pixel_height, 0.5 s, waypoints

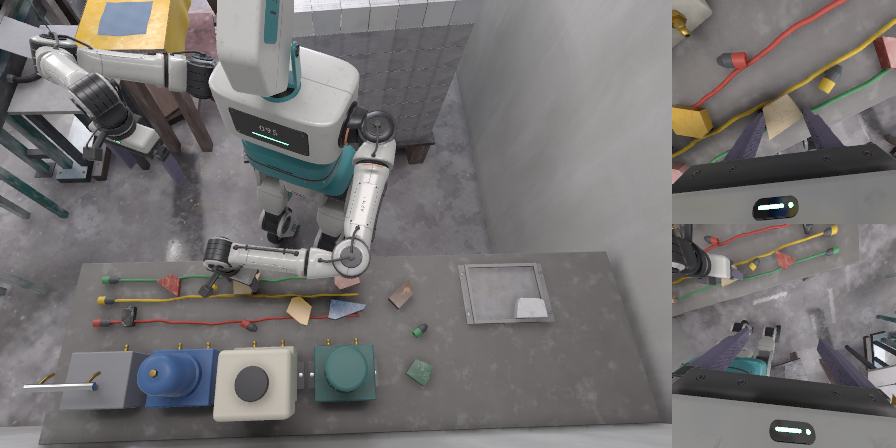R -421 795 480, 0 100 0, -93 0 37, 128. L -255 1091 286, 0 100 0, -94 0 35, 70. Camera 1120, 1 92 40, 100 -2 0

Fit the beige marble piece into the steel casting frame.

R154170325 L241279056500499500490
